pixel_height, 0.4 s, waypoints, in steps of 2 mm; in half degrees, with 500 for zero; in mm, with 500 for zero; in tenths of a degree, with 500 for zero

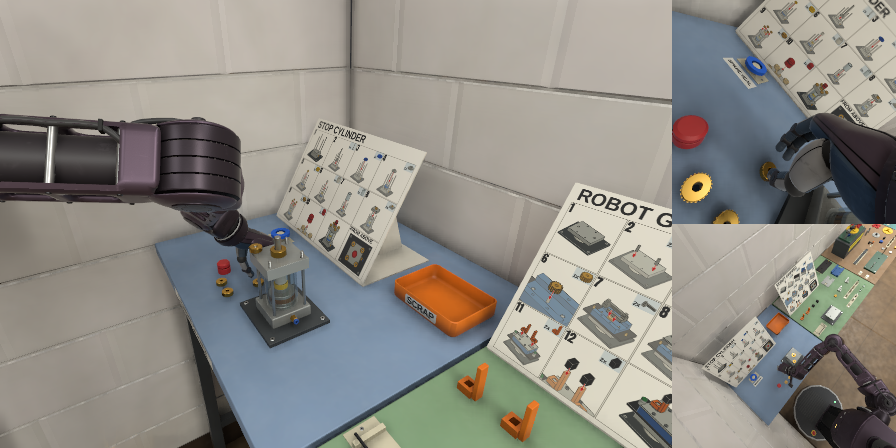R -166 441 694, 0 100 0, 70 0 71, 21, tips 13 25 103, 20 60 105, 5 56 104, -8 34 54, -18 33 48. Base. Camera 1328, 0 44 90, 100 1 0

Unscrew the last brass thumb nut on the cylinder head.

R251211513498491498509t500494502i500500500m500504501r500500502l500500502 B500500500
